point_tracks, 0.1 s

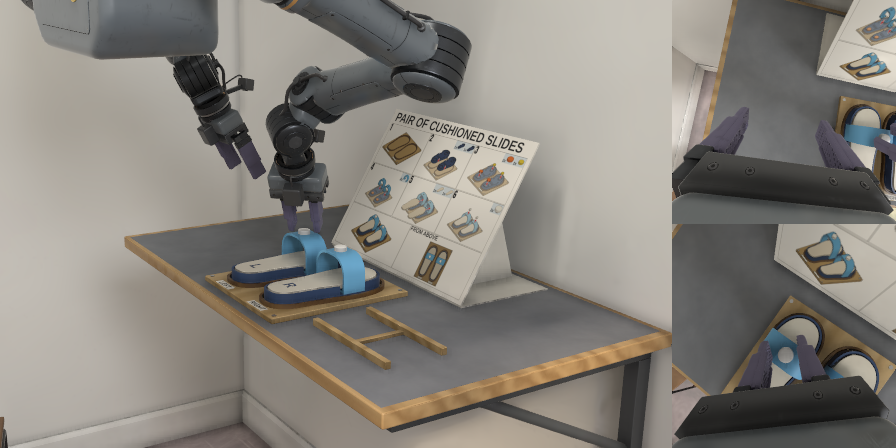R -56 -4 1755, 10 73 68, 97 7 -22, 36. L -178 -114 1913, 39 79 48, 53 23 -82, 94. Base. Camera 1361, 1 -96 -26
0: (295.6, 169.6, 1.673)
1: (289.0, 219.9, 1.761)
2: (319.2, 222.1, 1.748)
10: (216.3, 112.9, 1.856)
11: (257.5, 169.9, 1.866)
12: (230.9, 159.4, 1.959)
base: (0.000, 0.000, 0.000)

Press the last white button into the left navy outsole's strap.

0: (295.7, 169.6, 1.674)
1: (289.0, 219.9, 1.761)
2: (319.3, 222.1, 1.748)
10: (216.3, 113.1, 1.856)
11: (257.5, 170.0, 1.866)
12: (231.0, 159.5, 1.959)
